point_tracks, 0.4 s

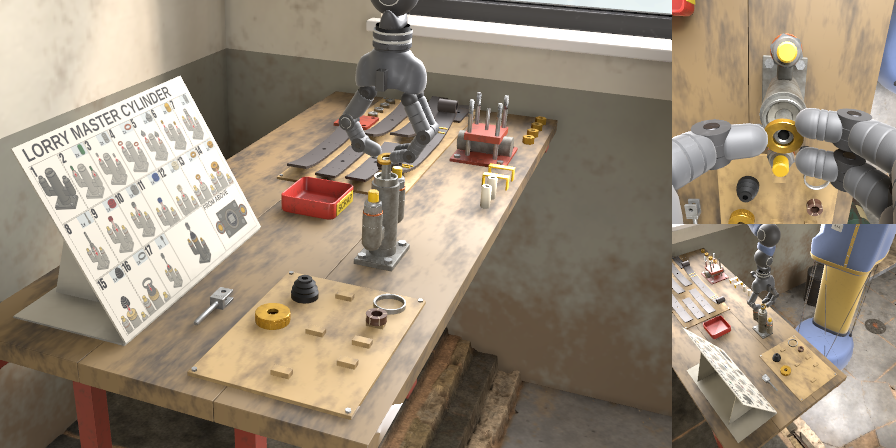R 82 -108 1346, -1 90 43, 92 18 -35, 19, tips 0 -23 160, 15 17 160, -15 20 160. Base. Camera 629, 2 -91 -41
0: (389.4, 83.3, 1.294)
1: (375.0, 154.2, 1.353)
2: (397.7, 157.9, 1.339)
3: (0.000, -0.023, 0.160)
4: (0.015, 0.017, 0.160)
5: (-0.015, 0.020, 0.160)
base: (0.000, 0.000, 0.000)

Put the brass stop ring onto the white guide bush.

0: (389.1, 88.8, 1.298)
1: (379.3, 160.1, 1.353)
2: (392.6, 162.2, 1.345)
3: (0.000, -0.020, 0.158)
4: (0.015, 0.015, 0.159)
5: (-0.015, 0.017, 0.159)
